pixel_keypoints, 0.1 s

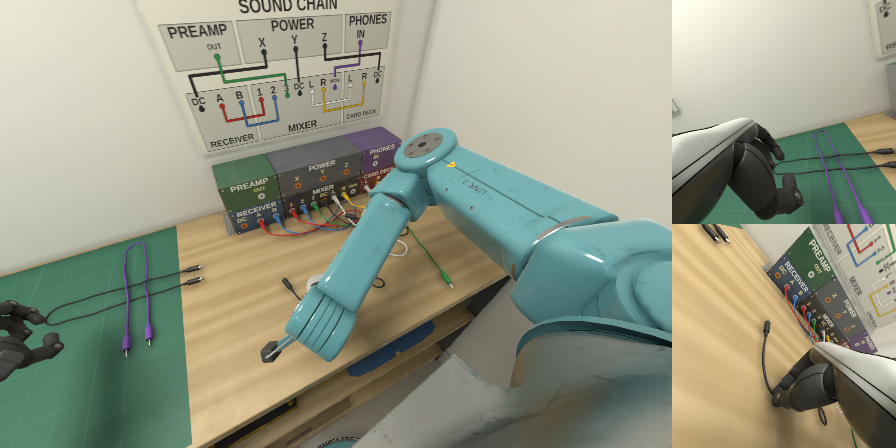R -16 181 518, 18 67 72, -18 -70 69, 0, tips 13 42 125, 18 51 126, 6 45 66. L -445 165 388, 3 29 96, 76 62 -21, 12, tips 17 -28 107, 17 -66 108, 6 -44 74. Base. Head -33 45. Camera 510, 0 -71 -71

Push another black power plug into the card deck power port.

R476580482492630485491617485t502495499i498506500m500500506 L117674500221664501213646499t499500500i500500500m500500500 B500500500 E499500
